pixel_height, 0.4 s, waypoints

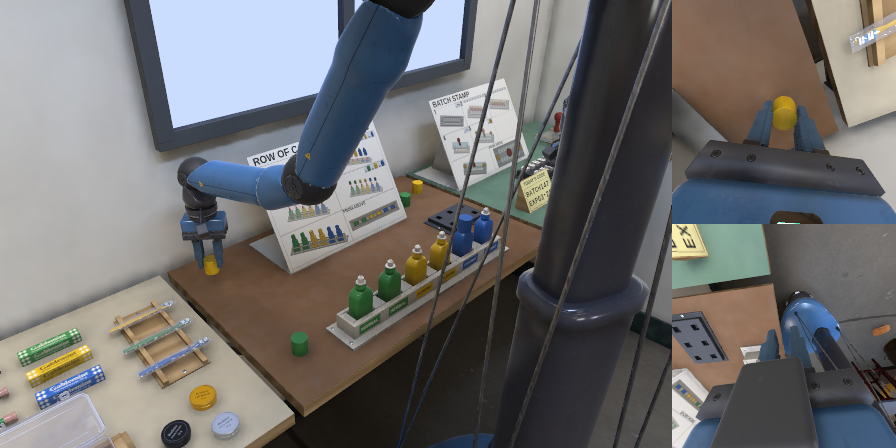R 552 563 1123, 0 100 0, 69 0 -72, 19. L -311 650 985, 0 100 -1, -100 0 -5, 32. Base. Camera 710, -1 49 87, 100 2 0

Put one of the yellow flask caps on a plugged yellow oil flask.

R562194147500500500500 L251249097499428500490 B500500500
